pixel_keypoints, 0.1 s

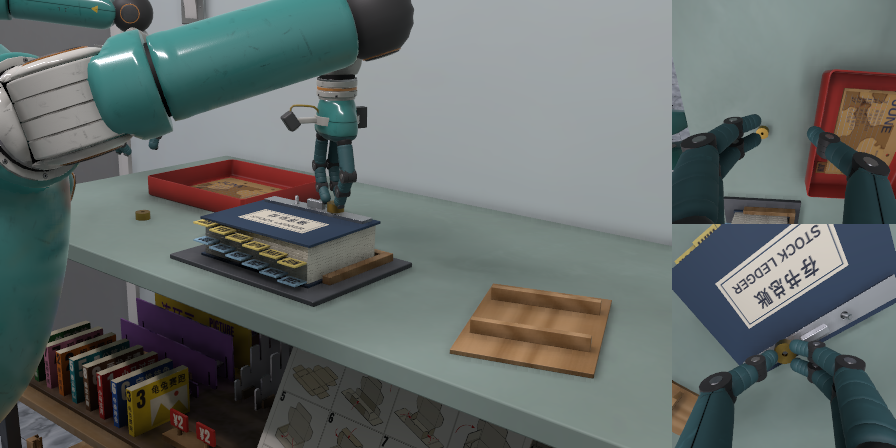R 0 -43 1249, -1 96 28, -36 -26 89, 12, tips 0 -15 145, 12 14 146, -12 14 146. L -364 -147 1524, -2 96 28, 64 -20 74, 50, tips 0 34 145, 12 -33 147, -12 -33 146. Base. Camera 406, 1 -96 -28

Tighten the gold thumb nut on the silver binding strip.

R500334499503456501495449497t500502500i500499500m500498500 L300282500319376502286383499t500500500i500499500m500500500 B500500500
